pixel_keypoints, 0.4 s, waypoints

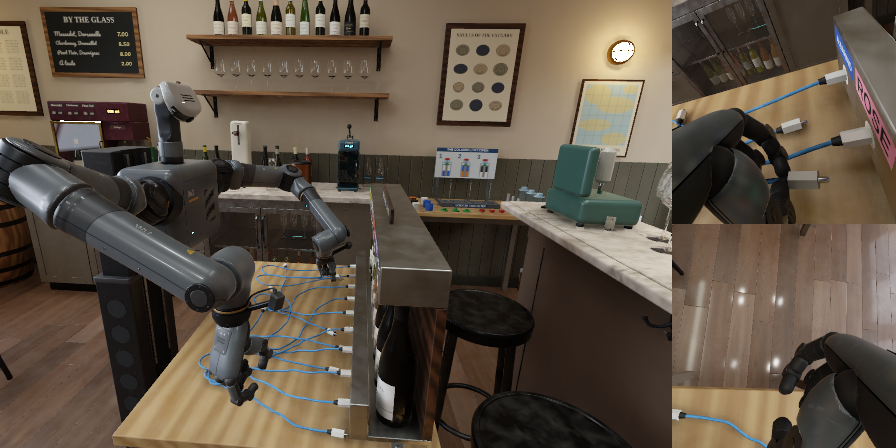R -143 283 654, 36 64 68, -47 75 -46, 11, tips 17 27 107, 26 66 109, 6 43 75, -13 41 67. L -11 224 1400, 24 94 24, 28 17 -94, 0, tips 17 -40 106, 25 -57 108, 6 -44 65, -13 -41 58. Base. Camera 636, 2 -96 -28

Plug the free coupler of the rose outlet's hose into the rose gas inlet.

R385688500428712502416740498t500500500i500500500m500500500r500500499 L485506477494551470492549471t502493497i499508495m500499498r500499499 B500500500
